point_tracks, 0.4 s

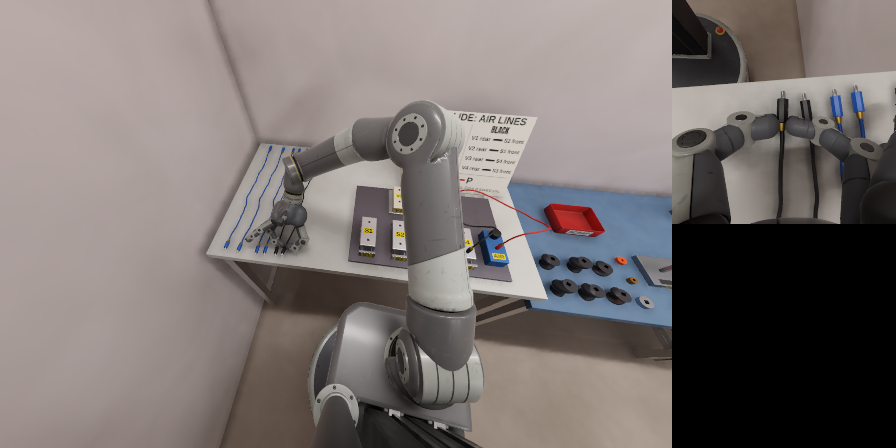R -180 80 785, -23 88 41, -95 -29 9, 5, tips 0 -17 158, 30 118 162, 0 12 160, -30 121 160. Base. Head 13 57. Camera 1546, 0 -54 -84
0: (288.8, 215.2, 0.736)
1: (287.1, 247.0, 0.784)
2: (280.3, 244.9, 0.786)
3: (0.000, -0.017, 0.158)
4: (0.030, 0.118, 0.162)
5: (0.000, 0.012, 0.160)
6: (-0.030, 0.121, 0.160)
base: (0.000, 0.000, 0.000)
head: (0.220, 0.997)

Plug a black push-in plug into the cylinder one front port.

0: (287.8, 212.4, 0.721)
1: (285.4, 244.8, 0.769)
2: (280.0, 243.1, 0.771)
3: (0.000, -0.010, 0.154)
4: (0.030, 0.108, 0.169)
5: (0.000, 0.002, 0.155)
6: (-0.030, 0.108, 0.169)
base: (0.000, 0.000, -0.001)
